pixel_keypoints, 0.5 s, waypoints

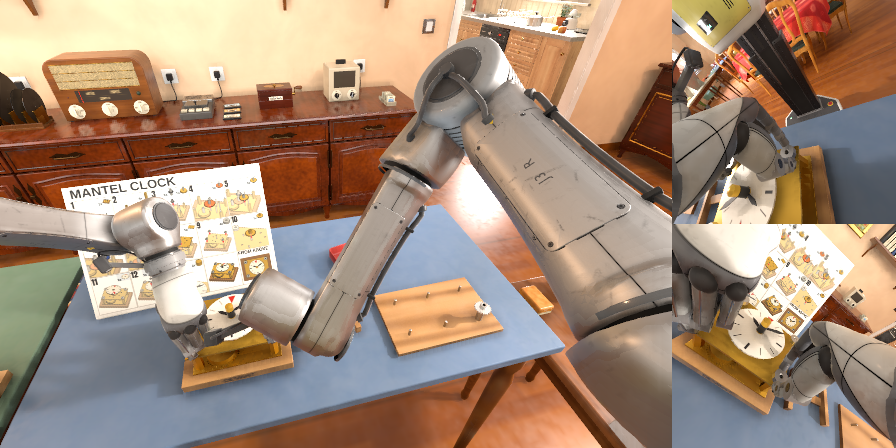R -126 198 623, 0 77 63, -30 -61 74, 9, tips 15 31 134, 17 65 135, 7 47 76, -11 44 67. L -263 221 593, 1 80 59, -58 -48 66, 9, tips 15 -31 134, 17 -66 134, 7 -47 75, -11 -43 67. Base. Camera 636, 0 -79 -61

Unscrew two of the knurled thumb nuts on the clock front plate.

R428590503440654515428653483t501516495i502487496m500500494r500501494 L330619492348683480360679517t501485496i502513496m500500494r500499495 B500500500
